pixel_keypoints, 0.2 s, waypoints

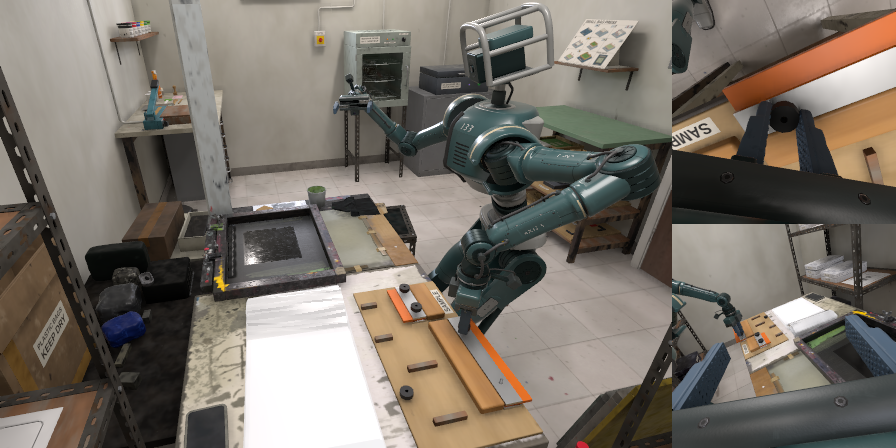R 57 -410 1463, -14 53 -84, -99 -1 16, 110. L 299 233 947, 1 88 47, -42 43 -80, 25. Base. Camera 701, -2 -88 -47

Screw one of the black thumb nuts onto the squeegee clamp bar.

R518315499533328499497330499 L633588504624653517629648490 B500501500
